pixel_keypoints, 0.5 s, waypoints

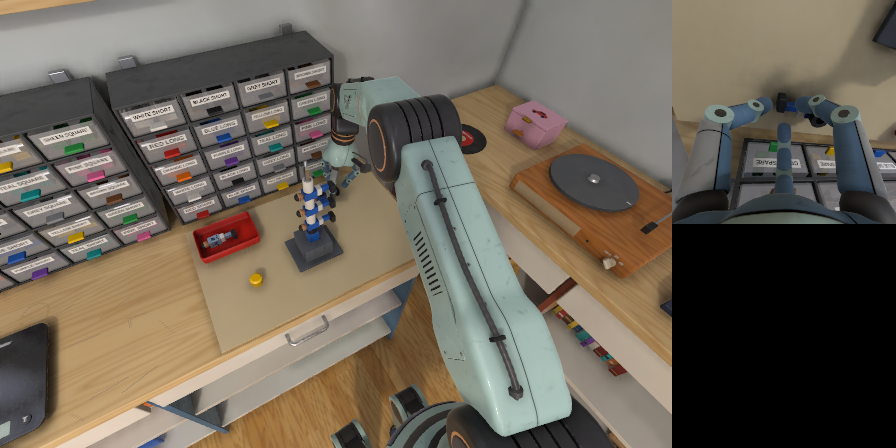R 1 -114 913, -11 66 75, -97 10 -23, 31, tips 0 -24 147, 21 12 147, -20 12 146. Base. Head -28 52. Camera 693, 0 -62 -78

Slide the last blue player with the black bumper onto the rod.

R504396519509445518489447516t500499499i500500500m500500500 B500500500
